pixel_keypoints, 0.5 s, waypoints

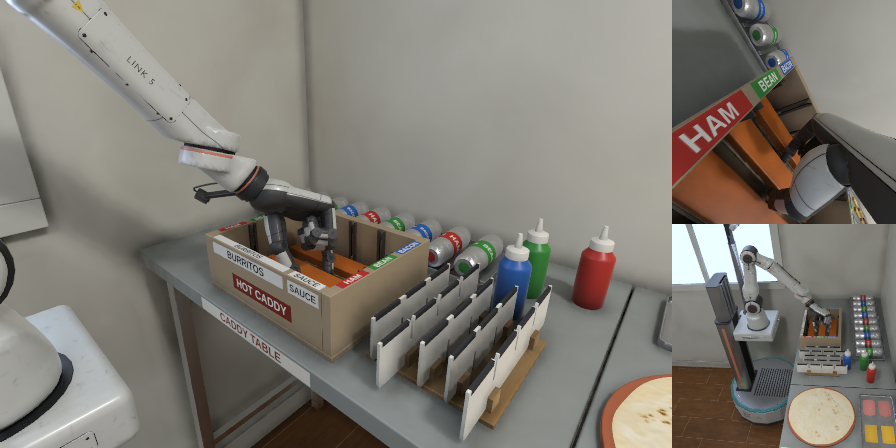R -40 91 724, 32 95 5, 69 -27 68, 31, tips 22 30 177, 22 100 178, 9 64 90, -14 60 80, -31 59 73. Base. Camera 1263, -1 -93 -36

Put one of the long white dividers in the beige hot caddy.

R472428439481528456494523430t499517500i501484500m499498516r500497514l501497511 B501501500
